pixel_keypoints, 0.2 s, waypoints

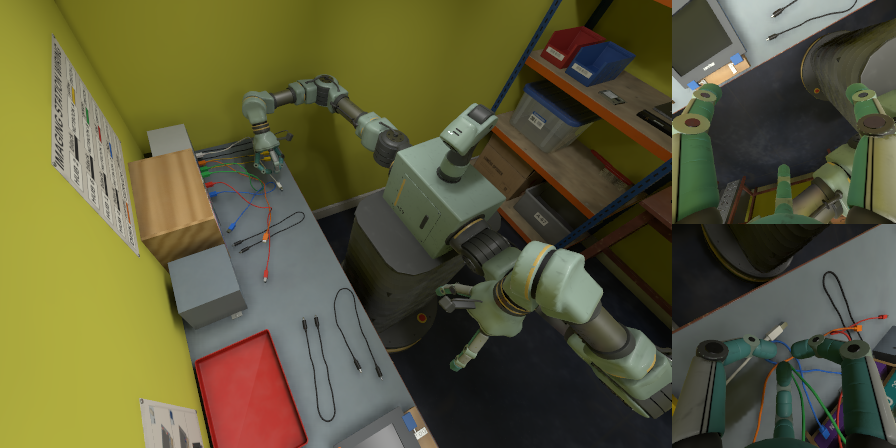R -227 -191 1138, 21 88 44, -51 48 -72, 18, tips 0 -17 133, 15 9 133, -15 9 133. L 262 202 605, -9 56 82, -50 -74 46, 142, tips 0 82 147, 71 -41 147, -71 -41 147. Base. Camera 1714, 9 -56 -82

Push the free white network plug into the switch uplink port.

R429377502443421505434429498t500500500i500500500m500500500 L662619499604599500661709501 B500500500
